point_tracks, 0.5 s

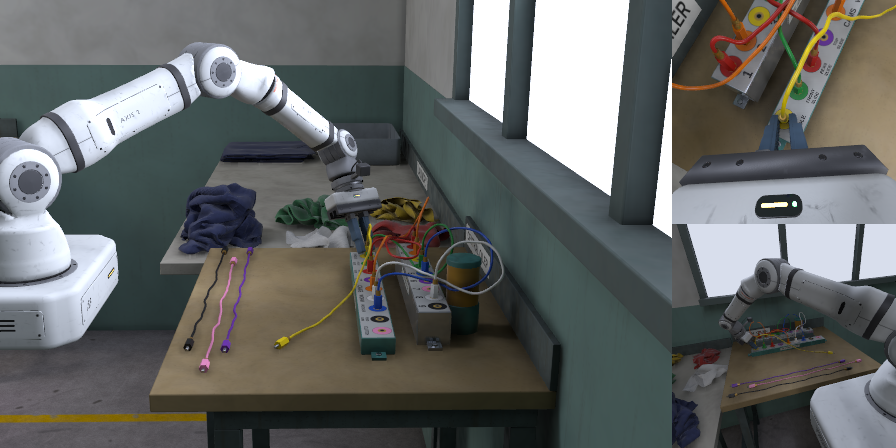R 62 48 1731, 27 95 -19, -85 14 -51, 13. Camera 1420, 0 -96 -27
0: (349.1, 192.5, 1.754)
1: (370.8, 244.4, 1.740)
2: (357.8, 246.7, 1.723)

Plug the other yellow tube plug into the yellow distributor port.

0: (347.7, 187.8, 1.755)
1: (372.3, 239.2, 1.744)
2: (353.3, 242.5, 1.720)
